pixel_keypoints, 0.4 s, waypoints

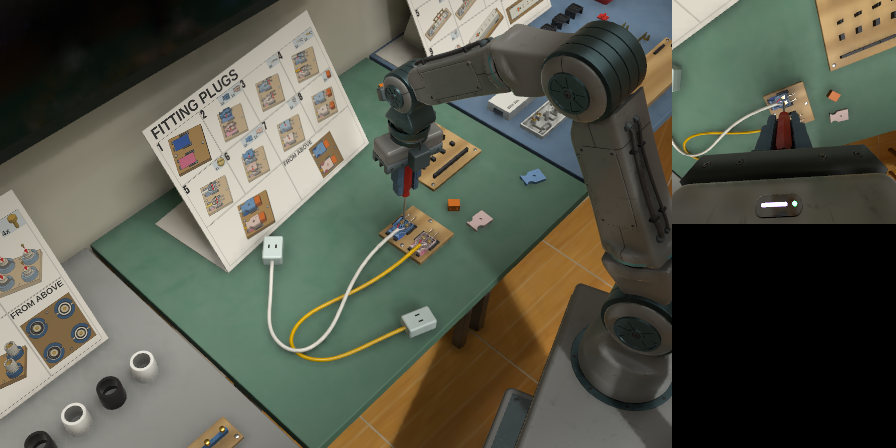R 123 -70 1436, 2 65 76, 87 -39 30, 20. Base. Camera 1932, -2 -65 -76

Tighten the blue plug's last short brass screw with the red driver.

R573369499569453495571431502
